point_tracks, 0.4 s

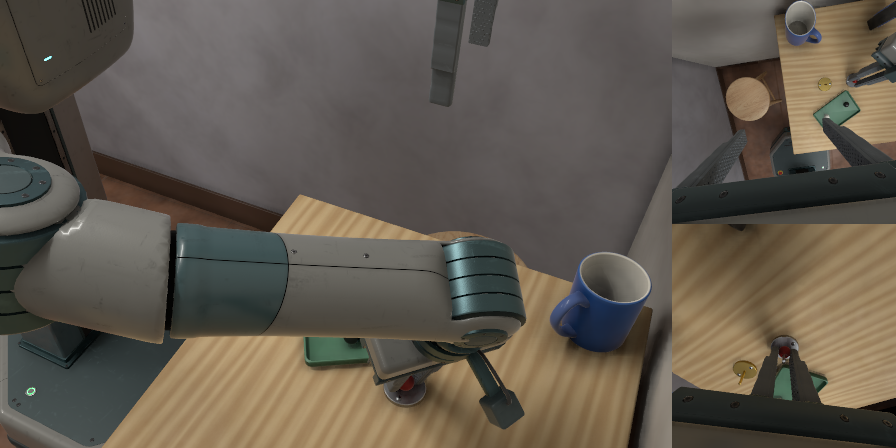R 77 168 750, -11 45 89, -95 23 -23, 19. L 142 -182 756, 0 72 70, -43 63 -64, 128. Camera 668, 0 -72 -70
0: (429.6, 342.8, 0.644)
1: (420.1, 369.2, 0.755)
2: (387.9, 378.9, 0.746)
10: (476.7, -45.2, 0.673)
11: (439.2, 94.3, 0.709)
12: (480.5, 31.6, 0.804)

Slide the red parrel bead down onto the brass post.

0: (431.1, 332.5, 0.633)
1: (413.5, 363.2, 0.741)
2: (396.5, 368.2, 0.737)
10: (476.8, -44.9, 0.673)
11: (439.4, 94.6, 0.709)
12: (480.6, 31.8, 0.804)
